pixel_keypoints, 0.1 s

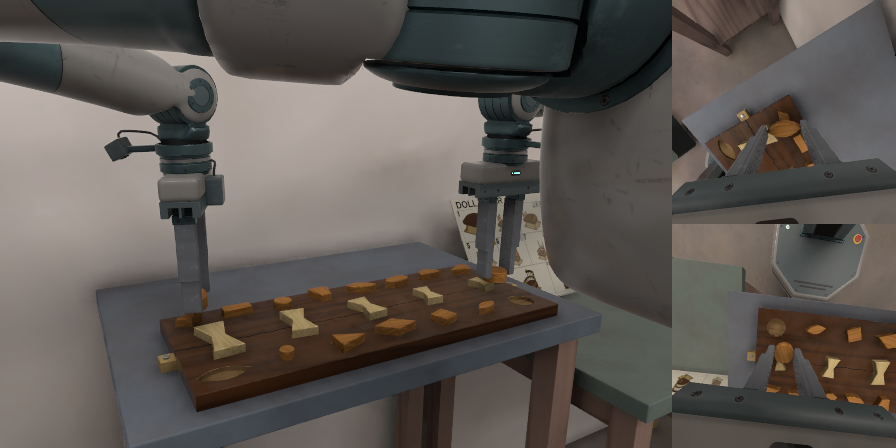R 250 68 812, -1 97 24, -90 10 -43, 34. L -188 93 699, 1 97 24, -11 -24 96, 60. Base. Camera 318, 0 -97 -23

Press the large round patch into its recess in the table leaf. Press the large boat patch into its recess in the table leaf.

R683455481686567478666572483 L361481441382605435353634448 B500500500
